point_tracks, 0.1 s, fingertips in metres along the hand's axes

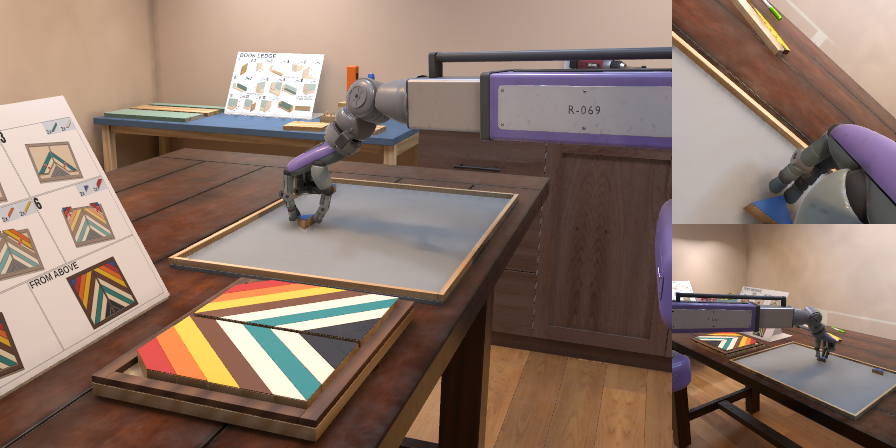R -53 -18 1421, -1 96 27, -93 -11 34, 28, tips 15 25 122, 24 67 123, 6 68 123, -8 32 78, -18 32 70. Base. Camera 392, 1 -96 -27
0: (304.6, 144.5, 1.389)
1: (317.1, 214.0, 1.413)
2: (291.7, 211.2, 1.429)
3 thumb: (0.015, 0.025, 0.122)
4 index: (0.024, 0.067, 0.123)
5 middle: (0.006, 0.068, 0.123)
6 ring: (-0.008, 0.032, 0.078)
7 little: (-0.018, 0.032, 0.070)
base: (0.000, 0.000, 0.000)

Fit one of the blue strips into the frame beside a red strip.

0: (304.7, 146.0, 1.389)
1: (315.0, 215.2, 1.414)
2: (294.1, 212.9, 1.428)
3 thumb: (0.015, 0.030, 0.122)
4 index: (0.024, 0.062, 0.123)
5 middle: (0.006, 0.063, 0.123)
6 ring: (-0.008, 0.032, 0.077)
7 little: (-0.018, 0.032, 0.071)
